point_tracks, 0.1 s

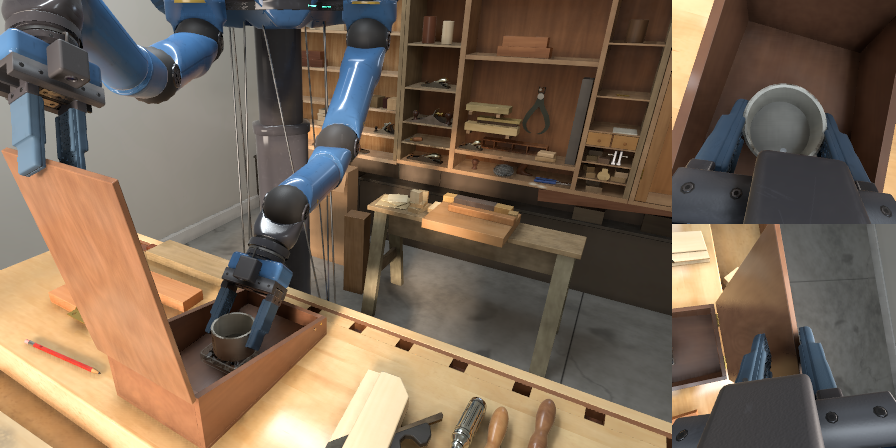R -278 -58 463, 20 95 -23, -47 -12 -88, 30. L -157 170 729, -33 89 -31, -89 -19 40, 66. Camera 512, 1 -91 -42
0: (45.3, 57.7, 0.491)
1: (76.0, 169.3, 0.485)
2: (25.6, 157.8, 0.441)
10: (262.4, 261.8, 0.765)
11: (211.3, 325.3, 0.746)
12: (256.4, 341.3, 0.711)

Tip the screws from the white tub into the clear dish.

0: (45.6, 58.7, 0.490)
1: (76.4, 170.6, 0.484)
2: (26.0, 159.3, 0.441)
10: (260.9, 265.2, 0.768)
11: (211.3, 329.0, 0.751)
12: (254.6, 344.6, 0.717)
